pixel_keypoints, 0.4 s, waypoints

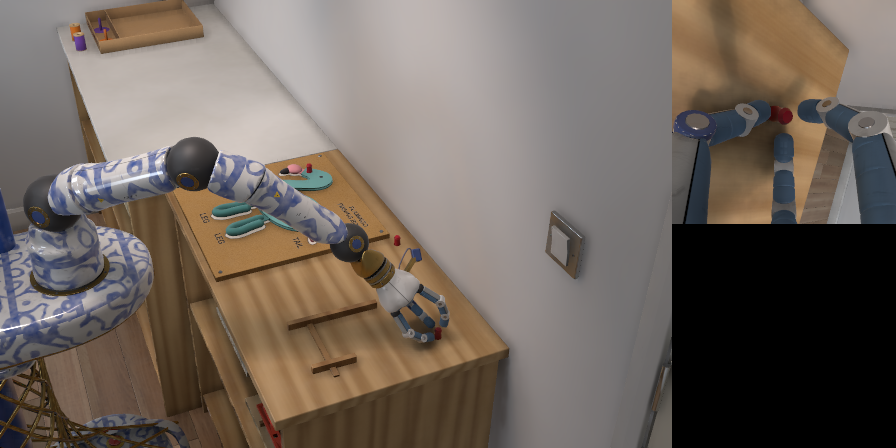R 193 203 1695, 67 67 33, 23 23 -95, 27, tips 0 -21 146, 19 11 146, -19 11 147. Base. Camera 1151, -2 -83 -56

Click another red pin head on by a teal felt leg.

R560598502595651499601660504t500506500i495497500m505497500 B500500500
